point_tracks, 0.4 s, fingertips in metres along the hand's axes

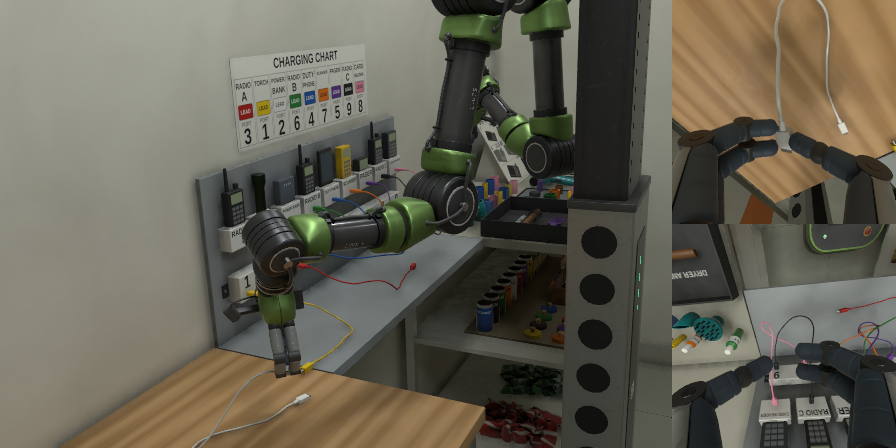R 357 -196 1950, -14 92 38, -49 27 -83, 21, tips 0 -19 130, 12 19 130, -12 18 130. L -81 238 1115, 11 98 15, -20 -12 97, 10, tips 0 13 127, 12 -15 130, -12 -12 130. Base. Camera 646, -6 -96 -27
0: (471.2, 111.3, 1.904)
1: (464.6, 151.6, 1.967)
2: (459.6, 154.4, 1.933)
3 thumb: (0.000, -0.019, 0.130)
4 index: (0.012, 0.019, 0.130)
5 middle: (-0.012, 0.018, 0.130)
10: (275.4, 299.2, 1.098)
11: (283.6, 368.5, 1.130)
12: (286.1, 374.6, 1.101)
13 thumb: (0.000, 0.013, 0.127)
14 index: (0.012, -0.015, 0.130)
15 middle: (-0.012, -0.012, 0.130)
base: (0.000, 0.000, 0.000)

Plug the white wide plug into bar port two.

0: (471.5, 111.4, 1.906)
1: (464.9, 151.8, 1.968)
2: (460.0, 154.5, 1.934)
10: (286.3, 257.5, 1.116)
11: (266.8, 331.0, 1.099)
12: (261.8, 329.0, 1.081)
13 thumb: (0.000, 0.006, 0.125)
14 index: (0.012, -0.006, 0.125)
15 middle: (-0.012, -0.004, 0.126)
